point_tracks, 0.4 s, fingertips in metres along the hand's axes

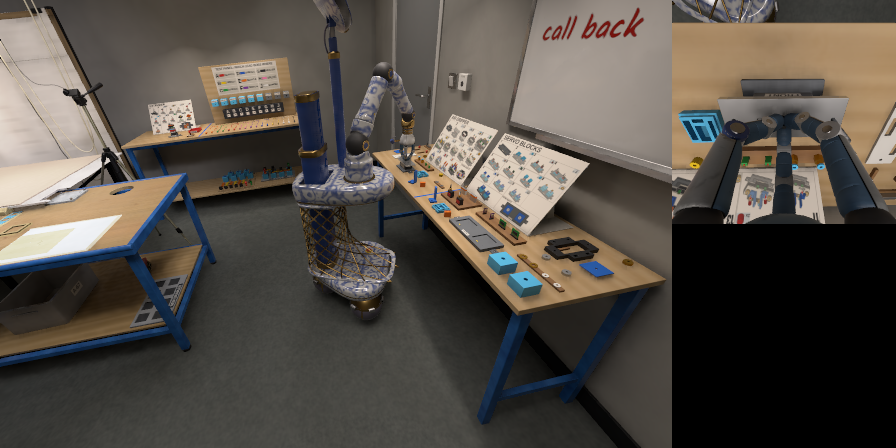R 421 -394 1709, 9 84 54, 35 -53 77, 1, tips 0 -9 146, 7 4 146, -7 4 146. Base. Camera 1392, -9 -84 -53
0: (406.2, 137.4, 1.644)
1: (405.0, 158.0, 1.701)
2: (405.5, 156.7, 1.717)
3 thumb: (0.000, -0.009, 0.146)
4 index: (0.007, 0.004, 0.146)
5 middle: (-0.007, 0.004, 0.146)
base: (0.000, 0.000, 0.000)

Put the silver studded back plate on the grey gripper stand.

0: (406.3, 136.2, 1.641)
1: (405.0, 156.8, 1.698)
2: (405.5, 155.7, 1.713)
3 thumb: (0.000, 0.001, 0.141)
4 index: (-0.006, -0.004, 0.138)
5 middle: (0.006, -0.002, 0.138)
